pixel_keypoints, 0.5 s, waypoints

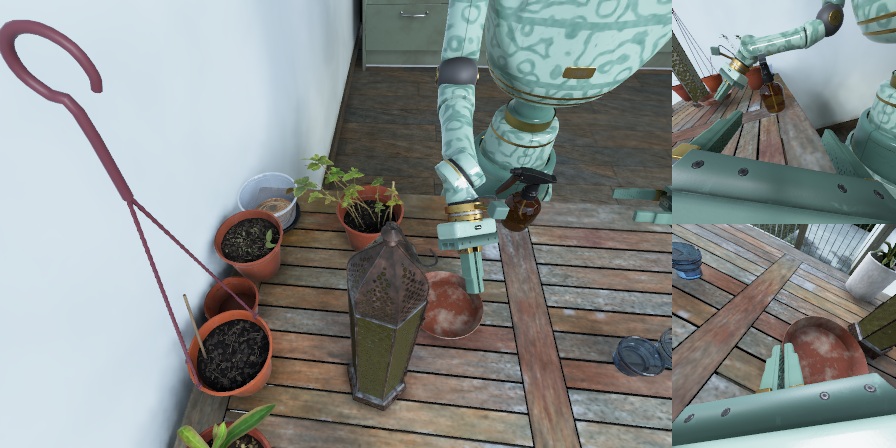R 255 114 678, 12 99 -3, -85 9 -53, 4. L 598 -41 751, -95 -7 30, 30 -43 85, 110. Camera 676, -6 -61 -79

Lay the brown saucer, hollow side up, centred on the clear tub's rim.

R629377345650486330643488328 L859474500
